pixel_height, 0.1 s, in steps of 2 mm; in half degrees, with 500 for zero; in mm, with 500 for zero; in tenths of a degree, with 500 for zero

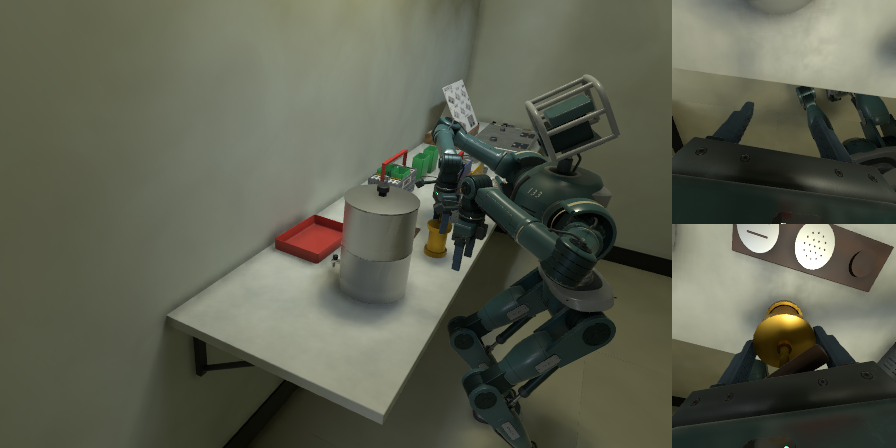R 383 665 1413, -1 100 0, -4 0 100, 79. L 382 627 1118, 1 100 0, 56 0 83, 81. Base. Camera 1574, 3 44 90, 100 -6 0

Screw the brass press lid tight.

R439225451500561499488 L461258473 B500500500
